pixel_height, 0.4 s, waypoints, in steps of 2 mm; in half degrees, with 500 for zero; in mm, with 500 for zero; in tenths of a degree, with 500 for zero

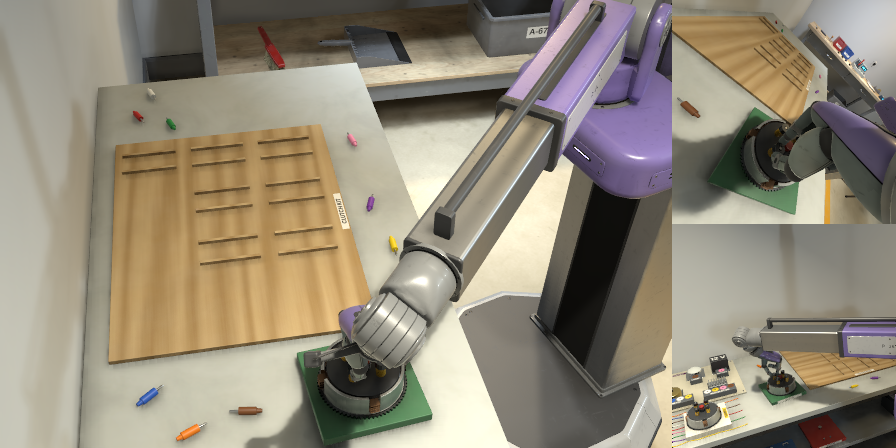R 28 898 708, 0 100 0, -17 0 99, 0, tips 16 35 122, 16 64 122, 7 33 70, -8 29 64, -17 31 56. Base. Camera 1847, 0 67 74, 100 0 0

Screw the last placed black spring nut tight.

R354364476499460500500t500499500i501502500m500500500r500500500l500500500 B500500500
